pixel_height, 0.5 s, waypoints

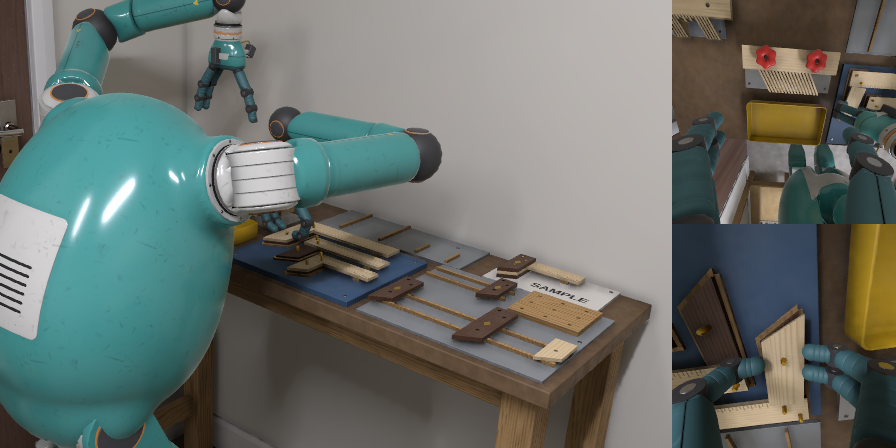R -67 626 1647, 3 100 5, -72 -2 69, 35, tips 0 -27 129, 12 25 130, -12 25 130. L -210 403 1793, 0 100 0, 79 0 -61, 126, tips 0 75 145, 12 -74 147, -12 -74 147. Base. Camera 640, 2 34 94, 100 -5 0

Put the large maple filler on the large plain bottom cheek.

R286235013500490500485t500506498i500494498m500497499 L226108237500500500500 B499500500
